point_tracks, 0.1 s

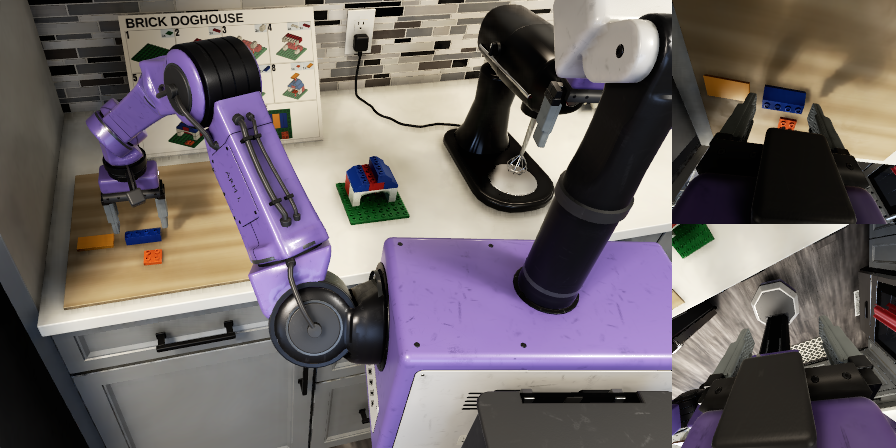R 360 -131 847, -7 72 69, 100 2 7, 94. L -365 -5 1046, -7 72 69, 97 -12 22, 75. Base. Camera 795, 7 -72 -69
0: (605.1, 63.3, 0.764)
1: (536.8, 134.8, 0.843)
2: (609.7, 137.2, 0.851)
10: (126.9, 170.2, 0.962)
11: (165.6, 217.5, 1.056)
12: (112.5, 223.6, 1.035)
base: (0.000, 0.000, 0.000)

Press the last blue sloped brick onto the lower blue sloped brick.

0: (605.1, 63.3, 0.764)
1: (536.8, 134.8, 0.843)
2: (609.6, 137.2, 0.852)
10: (128.9, 178.8, 0.976)
11: (167.0, 224.8, 1.069)
12: (114.6, 230.9, 1.049)
